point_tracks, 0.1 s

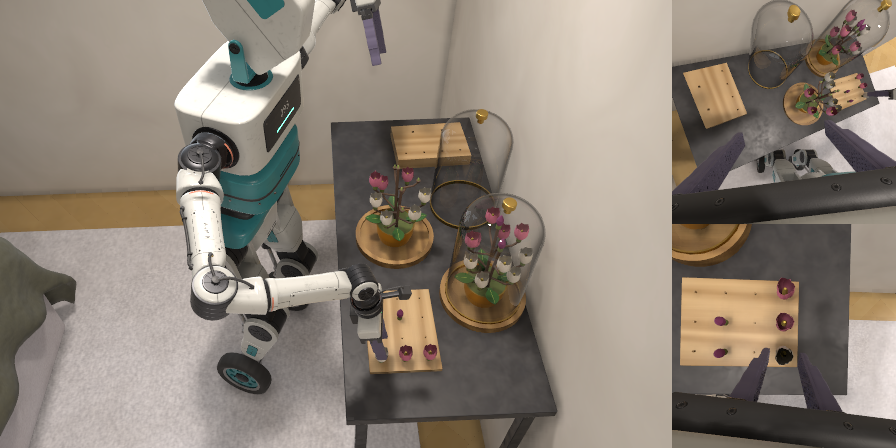R 110 290 1402, 23 66 72, -8 75 -66, 46. L 116 -459 1582, 23 87 44, -16 48 -86, 128. Base. Camera 1336, -1 -66 -75
0: (371.7, 317.1, 1.315)
1: (381.2, 332.1, 1.423)
2: (380.4, 356.4, 1.380)
10: (368.9, 7.8, 1.530)
11: (374.9, 59.9, 1.518)
12: (380.5, 47.6, 1.646)
base: (0.000, 0.000, 0.000)

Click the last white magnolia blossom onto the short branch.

0: (371.6, 317.5, 1.317)
1: (381.1, 332.5, 1.425)
2: (380.3, 356.7, 1.382)
